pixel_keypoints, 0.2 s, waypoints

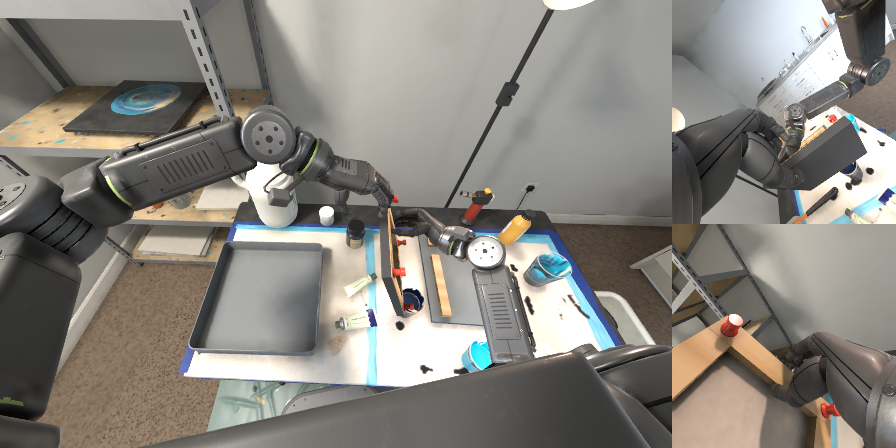R 138 4 606, -94 15 30, 6 -79 61, 25, tips 11 26 103, 18 64 108, 4 62 106, -10 63 102, -23 66 92. L 52 -20 436, 28 59 76, -96 13 25, 41, tips 13 -12 105, 18 -66 106, 3 -66 105, -10 -67 102, -23 -68 92. Base. Head -10 53. Camera 753, 0 -61 -79

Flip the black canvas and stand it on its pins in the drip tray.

R605489499552506498551492483t503527488i500499500m500476491r500495499l500500500 L528408512522490511559484508t500500500i500500500m500501500r500500500l500500500 B500500500
